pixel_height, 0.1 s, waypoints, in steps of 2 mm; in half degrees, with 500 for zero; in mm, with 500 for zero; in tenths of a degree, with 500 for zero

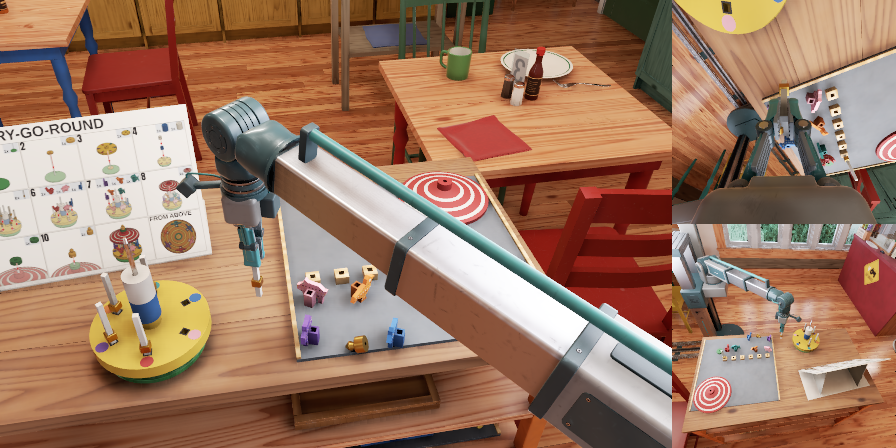R -137 623 692, 0 100 1, 20 -1 98, 8. Base. Camera 1649, -1 63 78, 100 1 0

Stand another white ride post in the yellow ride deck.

R195271513499506500492 B501500500
